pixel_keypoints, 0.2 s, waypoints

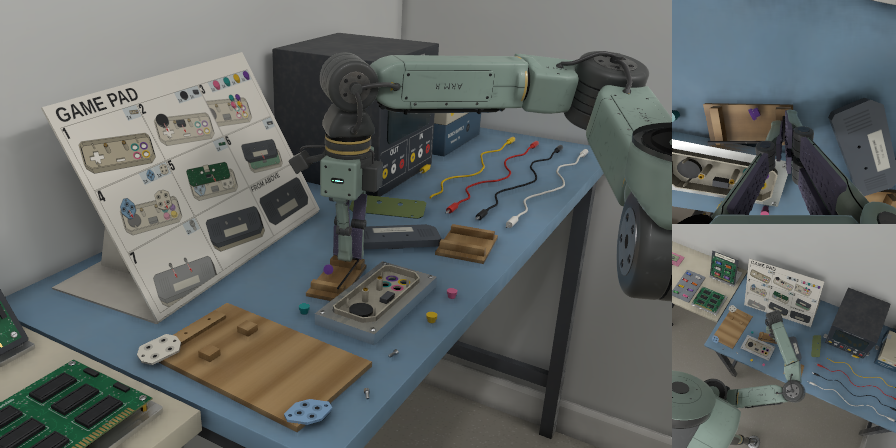R 16 36 1035, 0 91 41, 34 -38 86, 2. Base. Camera 487, 0 -91 -41

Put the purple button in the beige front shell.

R511420500507538502511531498 B500500500
